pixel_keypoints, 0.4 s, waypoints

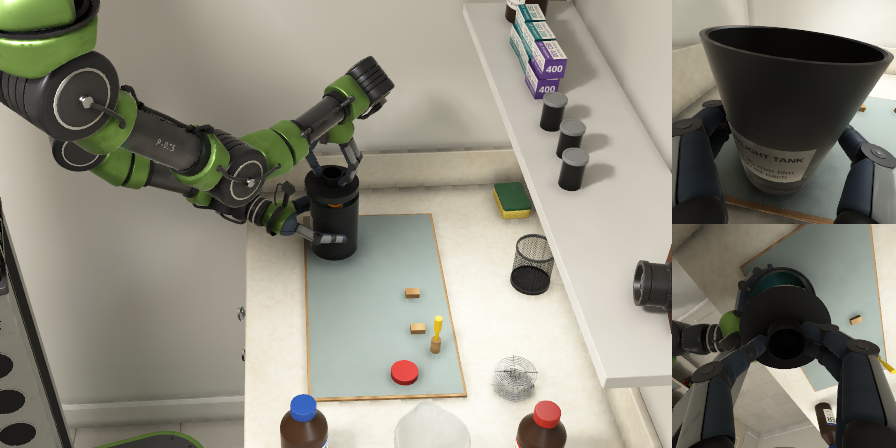R -10 -101 1791, -1 76 65, 94 22 -25, 35, tips 0 -25 144, 12 27 146, -12 27 146. L -4 -7 1901, 96 6 28, 18 64 -75, 95, tips 0 57 146, 12 -54 147, -12 -55 147. Base. Camera 1304, 1 -76 -65

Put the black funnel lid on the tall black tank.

R496350517487421515506427517t500525490i500478493m500478493 L442487500502516503493472497t500471499i500524500m500526499 B500500500
